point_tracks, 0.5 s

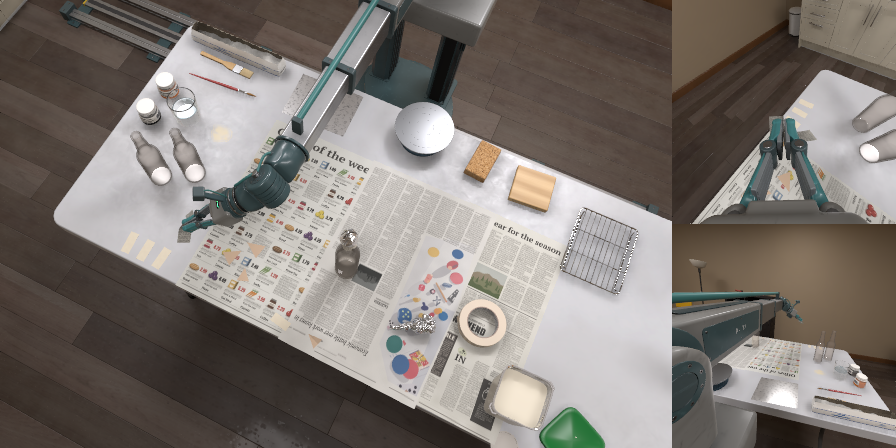R -329 2 1270, -83 35 44, -20 -92 35, 1. Base. Camera 1436, 1 -36 -93
0: (228.8, 204.5, 1.217)
1: (189.9, 228.1, 1.266)
2: (188.9, 219.4, 1.274)
base: (0.000, 0.000, 0.000)

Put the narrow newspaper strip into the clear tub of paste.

0: (279.5, 215.4, 1.167)
1: (240.1, 247.4, 1.210)
2: (237.0, 239.2, 1.217)
